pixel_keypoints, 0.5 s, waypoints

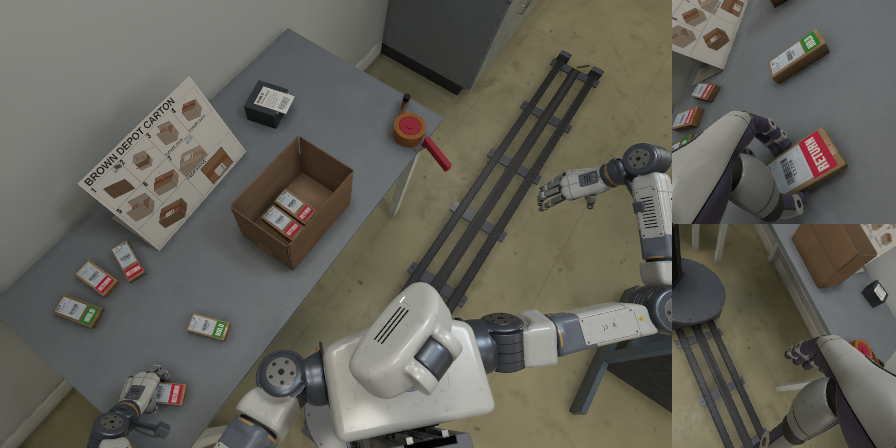R 601 -47 1122, 14 40 90, -99 0 16, 96, tips 15 -12 123, 21 106 124, 4 107 125, -12 107 122, -28 104 102. L -456 434 1109, -3 45 89, -7 89 -45, 53, tips 15 -12 124, 24 -80 125, 6 -80 125, -10 -40 66, -22 -39 59. Base. Camera 1227, 3 -40 -92

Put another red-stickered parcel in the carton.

R744439500t500500500i500500501m500500500r500500500l499500500 L307741499321765503327733496t501485498i499508499m500508498r500500497l501500497 B500500500
